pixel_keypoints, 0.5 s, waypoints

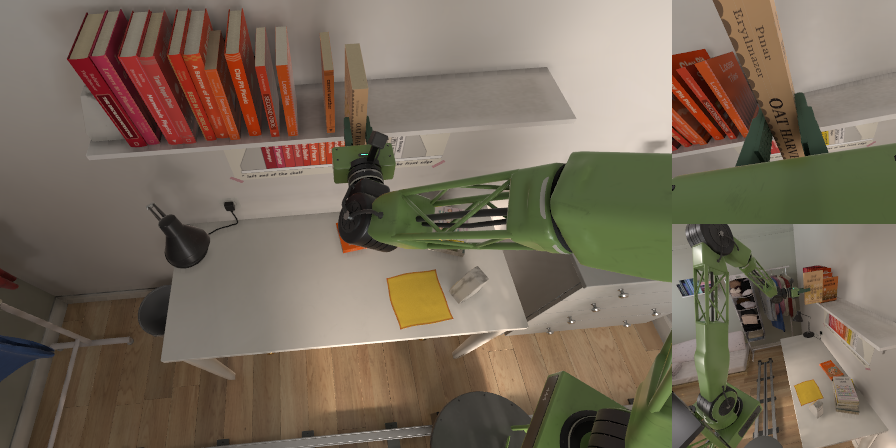R 40 -210 743, -9 -86 50, 100 -8 3, 27. Base. Camera 2093, -2 -50 -87

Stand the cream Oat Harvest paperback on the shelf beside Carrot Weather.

R519356585505296577521294577 B500500500
